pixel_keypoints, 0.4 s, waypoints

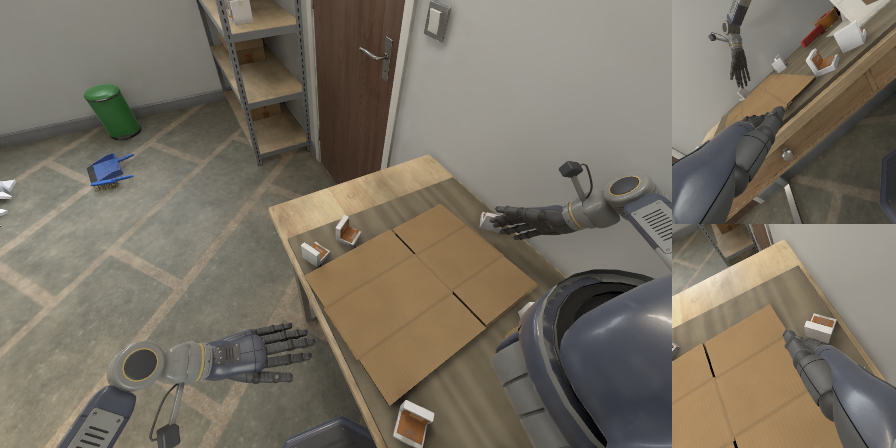R 388 39 697, -70 64 33, 15 -32 94, 28, tips 55 104 74, 26 140 101, 4 153 102, -17 142 101, -40 121 88. L -138 295 601, 26 55 79, -92 40 2, 28, tips 55 -103 75, 26 -140 101, 4 -153 102, -18 -145 97, -40 -121 88. Base. Head -20 50. Camera 680, 0 -64 -77

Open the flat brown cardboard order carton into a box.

R709480515665535520658524510t501500500i501503496m501500500r499503496l500502497 L400699500421722500441710500t501500500i500497496m500500500l500499499 B500500500 E499500
